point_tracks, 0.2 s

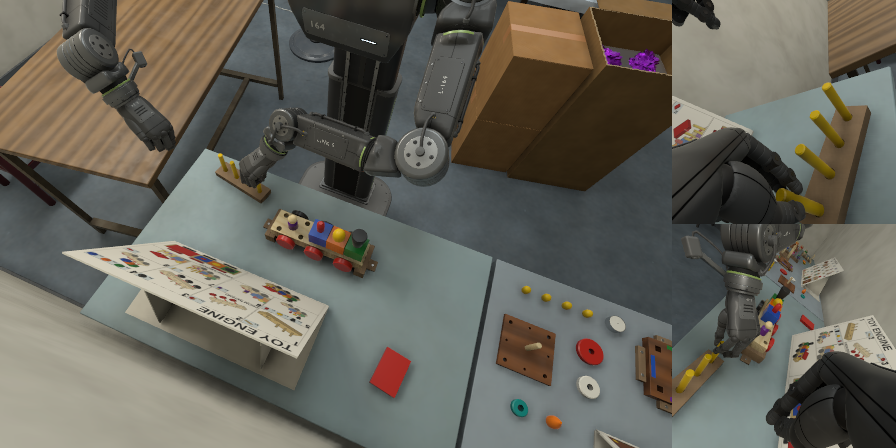R -360 -170 732, -6 46 89, 79 56 -24, 0, tips 8 39 102, 18 40 105, 6 37 57, -8 34 51, -18 33 46. L -203 -114 866, -6 45 89, 92 -32 22, 6, tips 13 -27 105, 20 -44 105, 5 -47 106, -8 -34 55, -18 -33 50. Base. Camera 801, 6 -46 -89
0: (144.1, 101.7, 0.626)
1: (165.6, 142.4, 0.735)
2: (171.9, 147.0, 0.730)
3: (0.008, 0.039, 0.102)
4: (0.018, 0.040, 0.105)
5: (0.006, 0.037, 0.057)
6: (-0.008, 0.034, 0.051)
7: (-0.018, 0.033, 0.046)
10: (247.9, 148.0, 0.759)
11: (260.7, 177.1, 0.869)
12: (250.9, 180.0, 0.863)
13: (0.013, -0.027, 0.105)
14: (0.020, -0.044, 0.105)
15: (0.005, -0.047, 0.106)
16: (-0.008, -0.034, 0.055)
17: (-0.018, -0.033, 0.050)
base: (0.000, 0.000, 0.000)

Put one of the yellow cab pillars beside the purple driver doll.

0: (144.0, 101.7, 0.626)
1: (165.6, 142.4, 0.735)
2: (171.8, 147.0, 0.730)
3: (0.010, 0.039, 0.101)
4: (0.018, 0.039, 0.105)
7: (-0.018, 0.034, 0.046)
10: (248.0, 147.7, 0.759)
11: (259.8, 177.2, 0.868)
12: (252.2, 179.4, 0.864)
13: (0.014, -0.039, 0.101)
14: (0.019, -0.041, 0.103)
15: (0.004, -0.043, 0.103)
16: (-0.008, -0.034, 0.053)
17: (-0.017, -0.033, 0.048)
